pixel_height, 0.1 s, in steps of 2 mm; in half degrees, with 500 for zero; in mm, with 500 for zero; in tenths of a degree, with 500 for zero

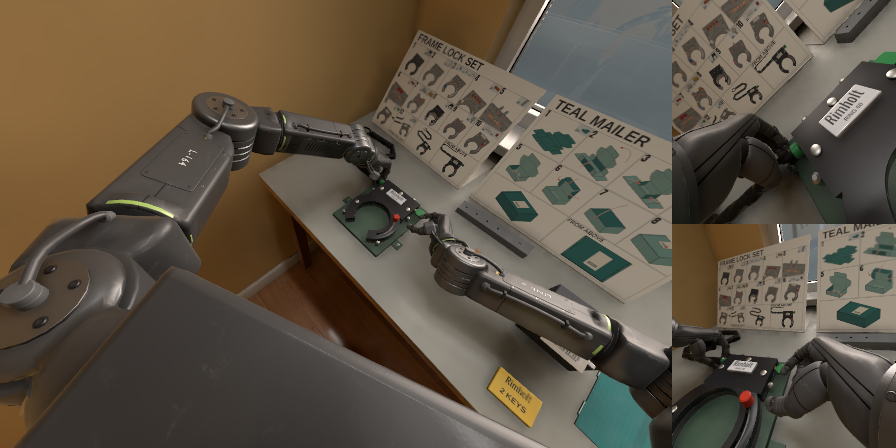R 205 520 335, -48 65 59, 78 2 62, 21, tips 13 16 105, 13 62 105, 6 36 62, -8 34 56, -18 33 50. L 128 564 517, -1 100 1, -81 0 -58, 11, tips 10 -27 104, 18 -52 105, 6 -51 105, -8 -36 47, -18 -35 43. Base. Camera 1368, 0 85 53, 100 0 0

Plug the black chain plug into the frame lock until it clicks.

R417221424500500500501t500500500i500500500m500500500r500500500l500500500 L379181402500501500489t510456470i498523489m498524486r500501501l500500500 B500500500
